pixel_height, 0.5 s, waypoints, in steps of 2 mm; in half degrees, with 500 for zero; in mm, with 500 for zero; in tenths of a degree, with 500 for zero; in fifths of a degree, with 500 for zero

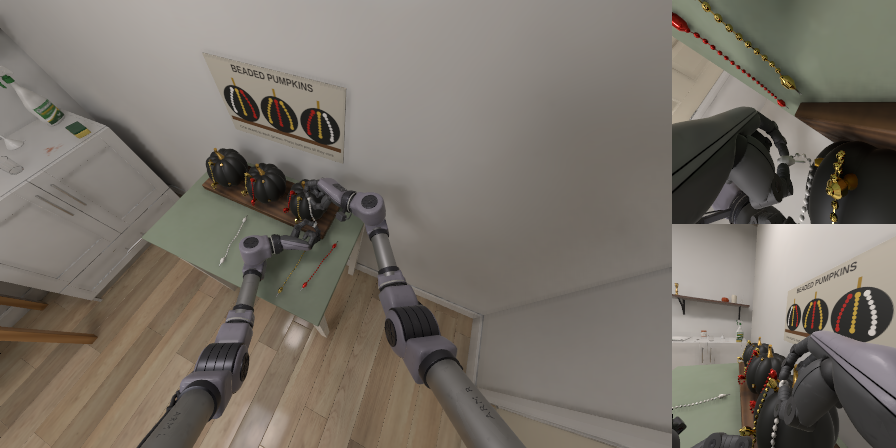R -89 595 438, -72 69 8, -38 -48 79, 0, tips 15 36 109, 22 58 110, 5 45 63, -12 43 56, -28 40 50. L -70 677 391, 59 -15 79, -74 -50 46, 0, tips 13 -35 109, 22 -55 110, 5 -45 63, -12 -43 56, -28 -41 51. Base. Head 0 60. Camera 1592, 0 87 50, 100 0 0

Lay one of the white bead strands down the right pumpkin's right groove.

R308198496504496507499t502508496i500492496m500500500r500500500l500500500 L315222455503498501499t503491496i500508495m500500500r500500500l500500500 B500500500
